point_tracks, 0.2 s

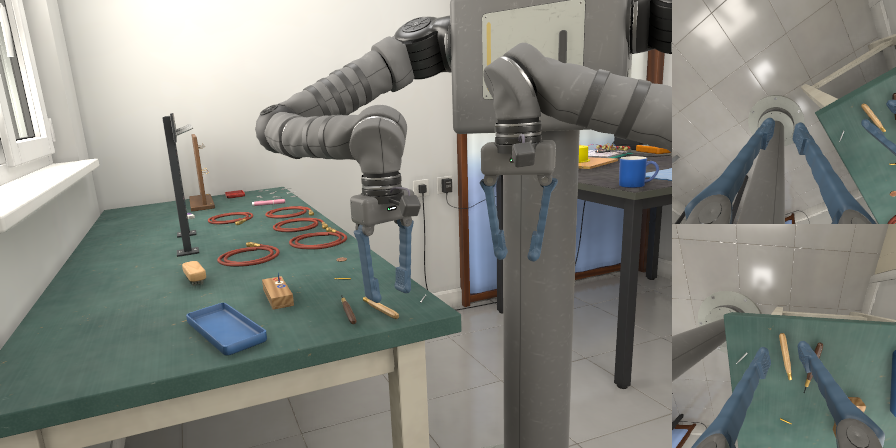R 87 106 847, 8 97 24, -86 19 -47, 44. L 277 38 772, 8 97 24, -91 -3 42, 30. Camera 367, -8 -97 -24
0: (382.7, 216.9, 0.818)
1: (402.2, 281.6, 0.862)
2: (371.2, 291.1, 0.832)
10: (516.8, 170.0, 0.743)
11: (499.3, 247.1, 0.782)
12: (534.0, 248.7, 0.761)

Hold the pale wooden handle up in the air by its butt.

0: (383.0, 216.7, 0.818)
1: (402.5, 281.3, 0.862)
2: (371.5, 290.9, 0.832)
10: (517.3, 170.0, 0.743)
11: (499.4, 247.0, 0.782)
12: (534.2, 248.8, 0.761)
